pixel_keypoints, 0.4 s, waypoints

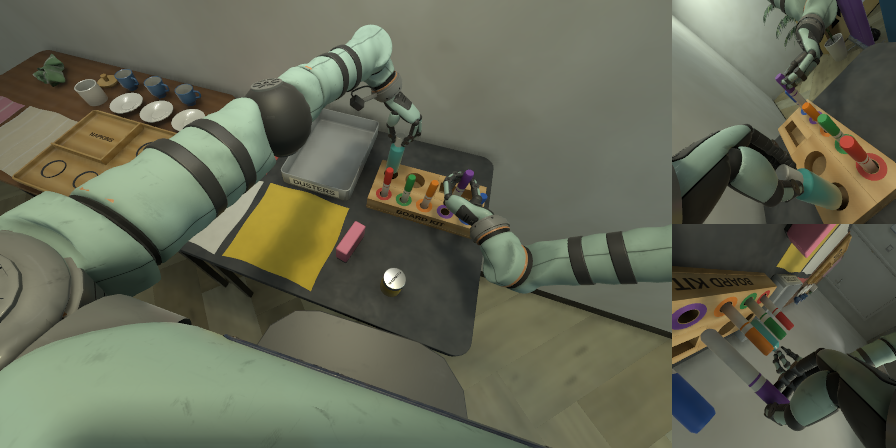R 272 -91 571, 38 -79 49, -93 -31 21, 14, tips 13 26 104, 18 52 105, 3 52 105. L 153 -201 649, 1 50 87, -95 -26 17, 13, tips 12 -25 105, 17 -50 106, 3 -52 105. Base. Head 17 57. Camera 638, -2 -50 -87

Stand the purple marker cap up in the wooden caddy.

R616505530629442530620438525t501513496i499493497m500496498 L574306499559372497566375501t503483495i499513495m500505498 B500500500
